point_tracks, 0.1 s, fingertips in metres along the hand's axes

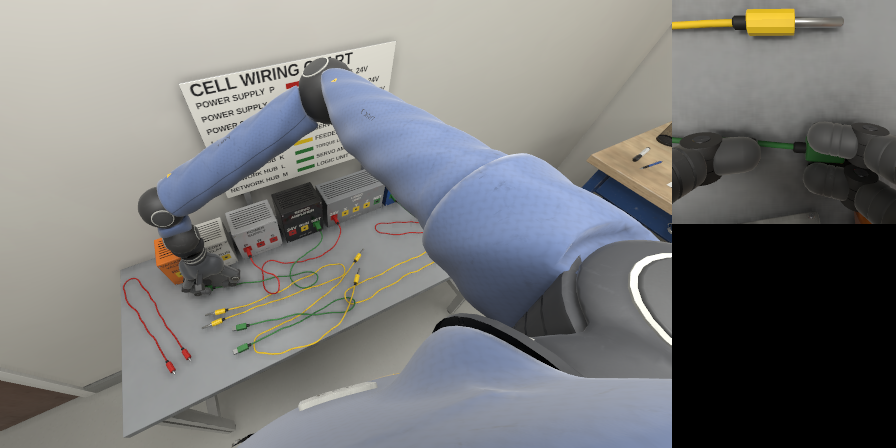R -369 195 886, -1 62 79, -98 15 -12, 29, tips 0 -27 159, 15 25 159, -15 24 159. Base. Head -26 52. Camera 828, 0 -62 -79
0: (202.5, 266.3, 0.792)
1: (224.5, 284.2, 0.889)
2: (208.2, 286.9, 0.883)
3 thumb: (0.000, -0.027, 0.159)
4 index: (0.015, 0.025, 0.159)
5 middle: (-0.015, 0.024, 0.159)
base: (0.000, 0.000, 0.000)
head: (-0.451, 0.899)

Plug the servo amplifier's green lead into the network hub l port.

0: (204.3, 270.9, 0.789)
1: (226.6, 288.3, 0.886)
2: (209.7, 291.2, 0.880)
4 index: (0.015, 0.026, 0.160)
5 middle: (-0.015, 0.026, 0.160)
head: (-0.452, 0.899)
